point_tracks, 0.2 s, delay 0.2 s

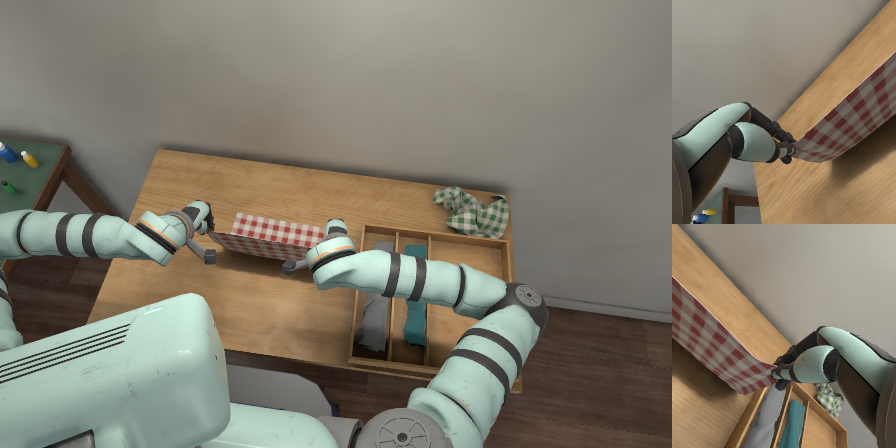R -6 48 872, -2 42 91, 14 -90 42, 0, tips 14 41 104, 18 46 107, 4 30 100. L -263 13 881, -3 42 91, -14 90 -42, 0, tips 13 -42 103, 19 -44 106, 4 -35 103. Base. Camera 985, 3 -47 -88
0: (333.4, 221.2, 0.763)
1: (331.5, 251.1, 0.868)
2: (332.9, 242.0, 0.876)
3: (0.014, 0.041, 0.104)
4: (0.018, 0.046, 0.107)
5: (0.004, 0.030, 0.100)
10: (189.7, 201.8, 0.773)
11: (204.8, 233.6, 0.877)
12: (207.5, 224.8, 0.886)
13: (0.013, -0.042, 0.103)
14: (0.019, -0.044, 0.106)
15: (0.004, -0.035, 0.103)
base: (0.000, 0.000, 0.000)

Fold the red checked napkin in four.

0: (330.6, 245.5, 0.775)
1: (328.6, 273.9, 0.877)
2: (330.0, 264.8, 0.886)
3: (0.017, 0.070, 0.088)
4: (0.014, 0.021, 0.094)
5: (0.005, 0.029, 0.099)
10: (189.2, 225.5, 0.784)
11: (203.2, 255.8, 0.887)
12: (205.9, 247.0, 0.896)
13: (0.016, -0.067, 0.089)
14: (0.015, -0.022, 0.095)
15: (0.004, -0.030, 0.100)
